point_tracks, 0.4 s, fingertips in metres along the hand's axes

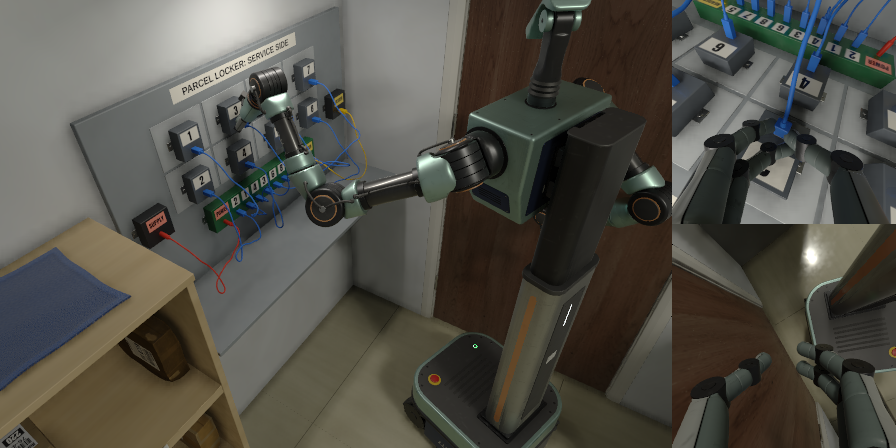R 741 157 1594, 32 82 48, -86 46 -23, 27, tips 0 -23 145, 12 22 147, -12 21 146. L -260 -284 1317, -43 19 88, -43 81 -39, 0, tips 0 9 143, 12 -15 147, -12 5 140. Base. Camera 1849, -5 -78 -62
0: (550.8, 241.0, 1.536)
1: (559.5, 266.2, 1.599)
2: (549.0, 272.9, 1.588)
3 thumb: (0.000, -0.023, 0.145)
4 index: (0.012, 0.022, 0.147)
5 middle: (-0.012, 0.021, 0.146)
10: (253.8, 103.3, 1.211)
11: (239.9, 123.7, 1.313)
12: (243.5, 118.5, 1.321)
13 thumb: (0.000, 0.009, 0.143)
14 index: (0.012, -0.015, 0.147)
15 middle: (-0.012, 0.005, 0.140)
base: (0.000, 0.000, 0.000)

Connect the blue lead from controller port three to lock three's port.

0: (550.4, 240.9, 1.537)
1: (559.1, 266.1, 1.599)
2: (548.8, 272.8, 1.589)
10: (250.6, 104.1, 1.222)
11: (236.9, 124.2, 1.323)
12: (240.6, 119.0, 1.331)
13 thumb: (0.000, -0.022, 0.123)
14 index: (0.012, 0.018, 0.131)
15 middle: (-0.012, 0.014, 0.134)
